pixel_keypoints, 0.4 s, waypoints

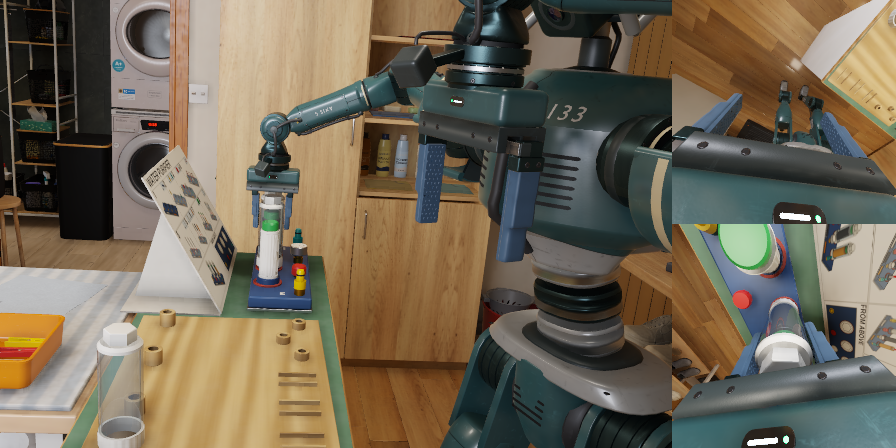R -142 -3 1459, -7 97 25, -100 -6 -4, 57. L 113 2 578, -7 96 25, -43 -26 86, 110. Base. Camera 515, 7 -96 -25

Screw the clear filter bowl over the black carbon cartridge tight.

R438417498443503480427491518 L645293500 B500500500
